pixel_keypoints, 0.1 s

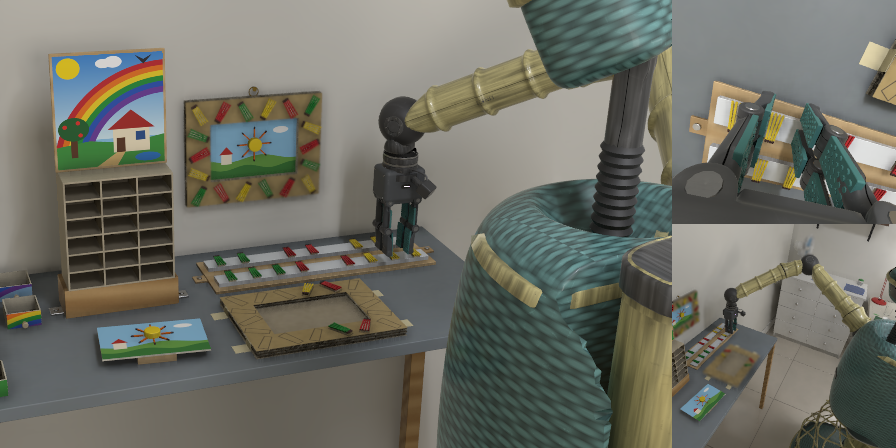R 108 32 2066, -5 93 37, -92 11 -39, 30. Base. Camera 1641, 4 -93 -38

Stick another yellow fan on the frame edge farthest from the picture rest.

R563434502571523502547528503 B500500500
